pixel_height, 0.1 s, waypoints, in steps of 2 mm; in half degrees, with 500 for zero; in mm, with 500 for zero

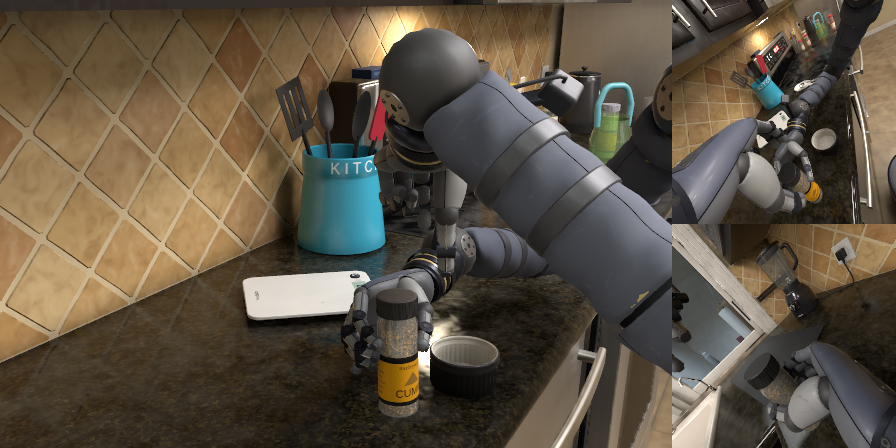R 64 354 706, 10 24 -97, -100 0 -10, 35, tips 16 20 124, 21 69 125, 4 71 125, -13 70 121, -28 87 110. L 100 222 669, 10 97 21, 1 21 -98, 74, tips 15 -2 124, 24 -91 126, 6 -91 125, -10 -40 66, -21 -39 59. Camera 1395, 0 30 96, 100 0 0

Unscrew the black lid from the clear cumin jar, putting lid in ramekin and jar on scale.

R436356519500495500486t502543482i499475491m500485495r500494498l500500500 L448258574480529513499t500500500i500500500m500500500r500500500l500500500
